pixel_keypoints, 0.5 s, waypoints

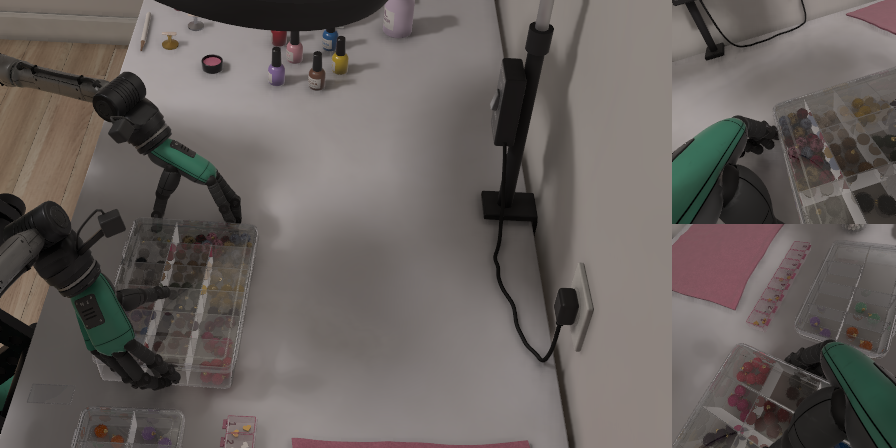R -224 146 1295, 57 24 78, 14 91 -38, 96, tips 15 -12 123, 21 106 124, 4 107 125, -13 107 122, -28 104 102. L -216 5 1485, -2 94 33, -100 -2 -3, 96, tips 10 8 122, 21 -109 123, 4 -106 125, -13 -107 122, -28 -104 102. Camera 1066, 4 -72 -69

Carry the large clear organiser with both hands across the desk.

R265642508330602507336727508t500500500i500499500m500500500r500500500l500498501 L354400501320513501390516500t509500500i507510503
